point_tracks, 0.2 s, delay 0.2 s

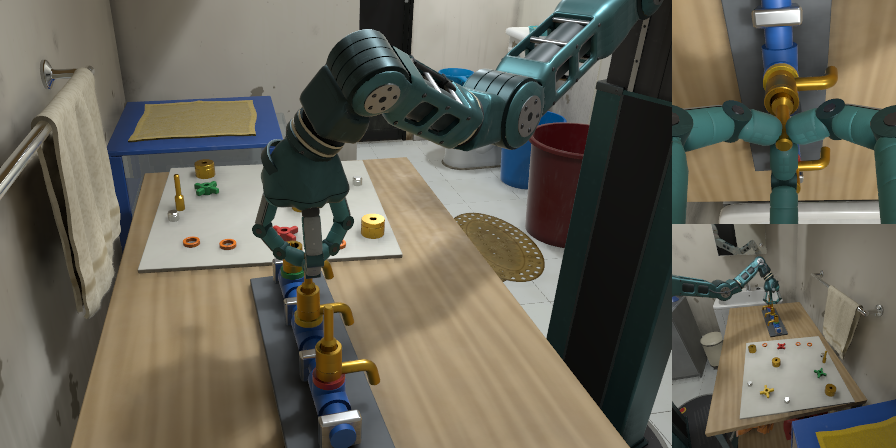R -32 51 713, 2 89 45, 94 14 -31, 5, tips 0 -11 135, 9 5 136, -9 5 136. Base. Camera 504, 0 -89 -46
0: (303.4, 171.6, 0.658)
1: (297.9, 264.8, 0.716)
2: (317.6, 268.1, 0.709)
3: (0.000, -0.011, 0.135)
4: (0.009, 0.005, 0.136)
5: (-0.009, 0.005, 0.136)
base: (0.000, 0.000, 0.000)

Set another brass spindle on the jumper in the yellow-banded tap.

0: (303.2, 171.8, 0.658)
1: (294.9, 264.5, 0.717)
2: (320.3, 268.9, 0.708)
3: (0.000, -0.015, 0.136)
4: (0.013, 0.007, 0.136)
5: (-0.013, 0.007, 0.136)
